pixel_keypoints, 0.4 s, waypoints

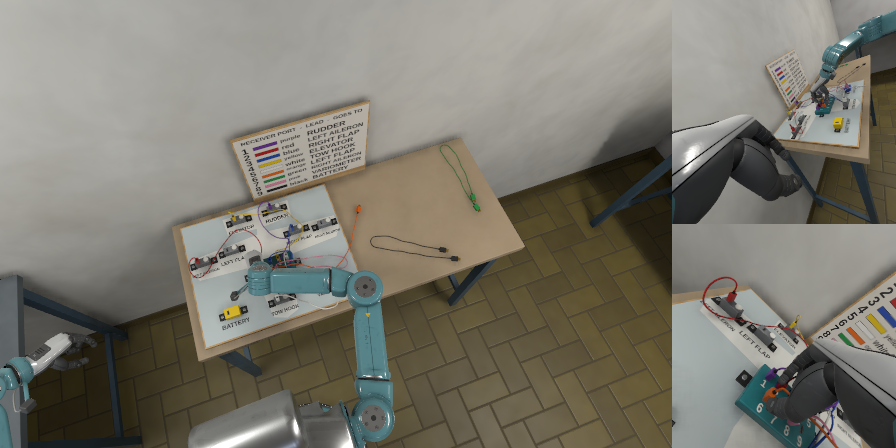R -247 151 1351, 2 43 90, -33 -85 41, 13, tips 16 27 125, 15 67 125, 6 44 74. L -638 330 1089, 32 35 88, -35 91 -23, 14, tips 15 -26 124, 15 -68 126, 7 -43 74. Base. Camera 1356, -2 -43 -90

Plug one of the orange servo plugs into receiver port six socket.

R414550500422574502421564499t500505500i500491500m500500500 L210683500249701499257678501t500499501i500500500m500500500 B500500500
